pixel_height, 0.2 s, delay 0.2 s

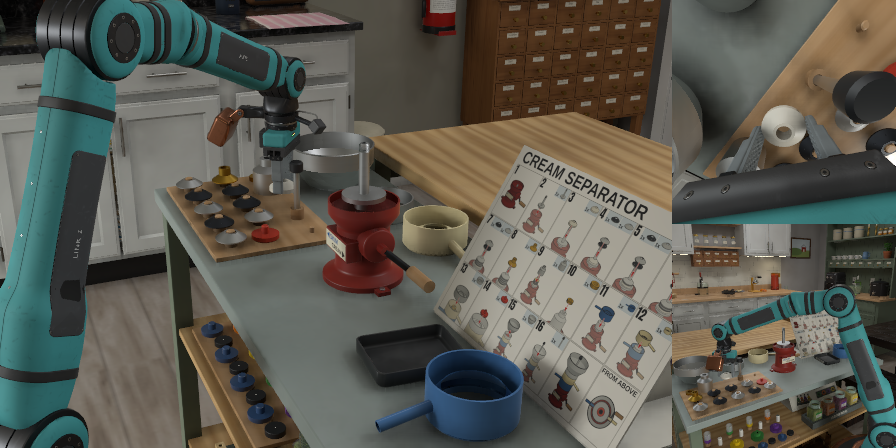R -112 583 1652, 0 100 0, -24 0 -97, 58. Base. Camera 646, 0 38 93, 100 0 0

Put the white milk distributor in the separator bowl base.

R286137167500500500490 B500500500
